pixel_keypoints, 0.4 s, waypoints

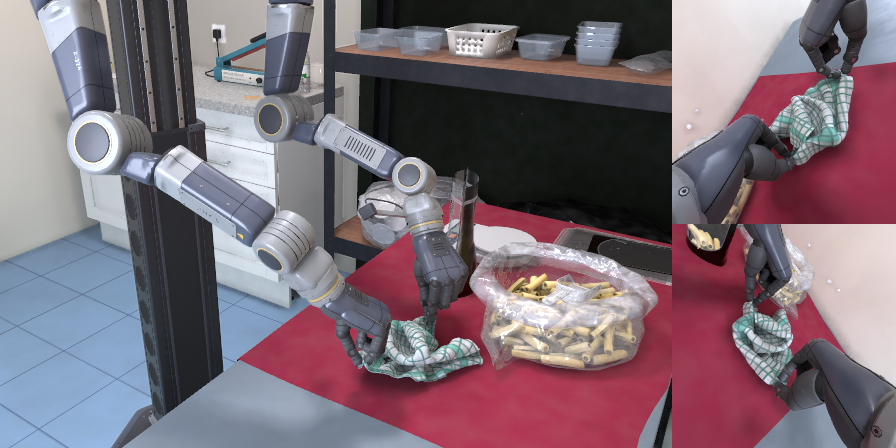R 42 206 961, 0 92 40, 100 -2 5, 0, tips 16 39 123, 16 55 124, 7 45 63, -10 43 56, -22 42 51. L 163 154 1083, 0 92 40, -34 -38 86, 0, tips 15 -40 125, 16 -54 126, 6 -45 63, -10 -43 56, -22 -42 51. Camera 624, 1 -92 -40

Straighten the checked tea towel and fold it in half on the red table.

R523591501515693501528692501t501508497i502492498m500499500r500500500l501499500 L593531502586621502591629502t502483494i504518493m500500501r500499500l501501501
